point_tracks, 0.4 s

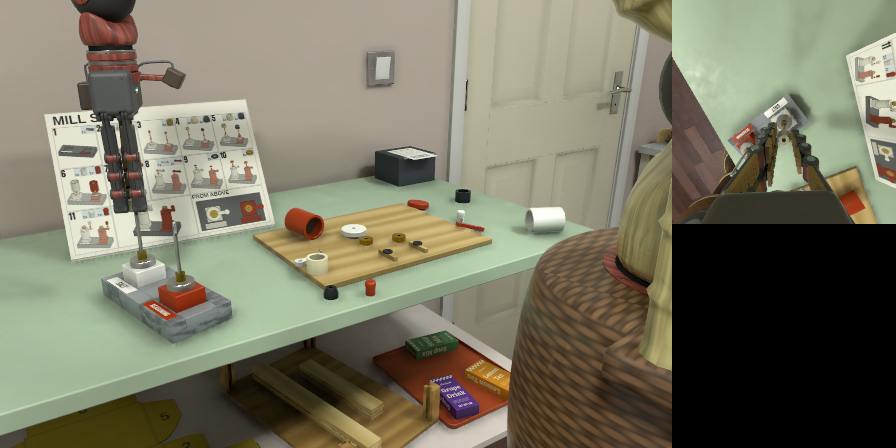R -299 -41 829, 2 95 32, -16 -32 93, 21. Camera 1253, -2 -94 -33
0: (118.9, 111.8, 0.790)
1: (128.0, 198.6, 0.810)
2: (132.8, 191.0, 0.848)

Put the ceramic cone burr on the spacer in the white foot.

0: (124.2, 149.9, 0.808)
1: (133.2, 233.5, 0.829)
2: (137.4, 225.2, 0.864)
